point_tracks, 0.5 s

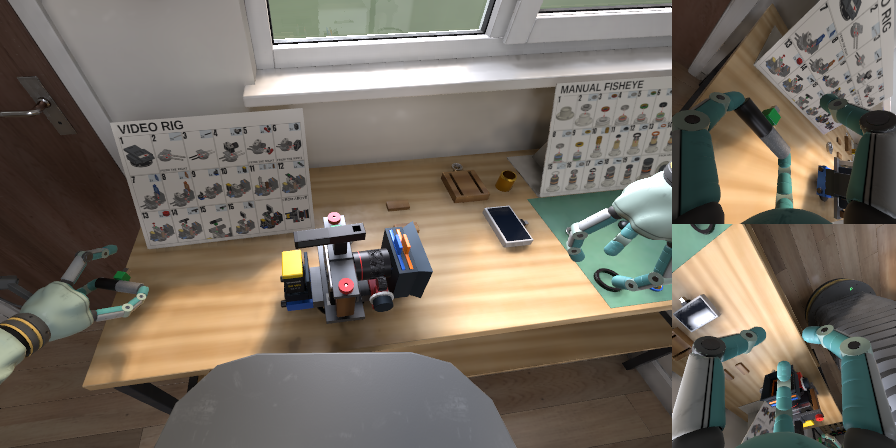R 396 53 456, 0 66 75, -76 49 -42, 49, tips 0 -32 146, 28 17 147, -28 16 147. L -424 100 595, 15 -36 92, 8 -92 -38, 95, tips 0 53 146, 50 -28 146, -49 -28 146. Base. Head -1 49. Camera 630, 0 -66 -75
0: (671.0, 201.0, 0.366)
1: (613.2, 246.8, 0.471)
2: (594.7, 271.8, 0.442)
3: (0.000, -0.032, 0.146)
4: (0.028, 0.017, 0.147)
5: (-0.028, 0.016, 0.147)
10: (52.0, 314.7, 0.484)
11: (108.0, 248.1, 0.573)
12: (119.7, 299.9, 0.616)
13: (0.000, 0.053, 0.146)
14: (0.050, -0.028, 0.146)
15: (-0.049, -0.028, 0.146)
base: (0.000, 0.000, 0.000)
head: (-0.010, 0.853)

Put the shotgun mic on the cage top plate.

0: (670.7, 200.9, 0.366)
1: (613.0, 246.7, 0.471)
2: (594.4, 271.8, 0.441)
3: (0.000, -0.033, 0.147)
10: (51.5, 314.9, 0.484)
11: (108.5, 251.8, 0.576)
12: (118.7, 296.9, 0.614)
14: (0.002, -0.022, 0.135)
15: (-0.001, -0.022, 0.135)
base: (-0.001, 0.018, -0.033)
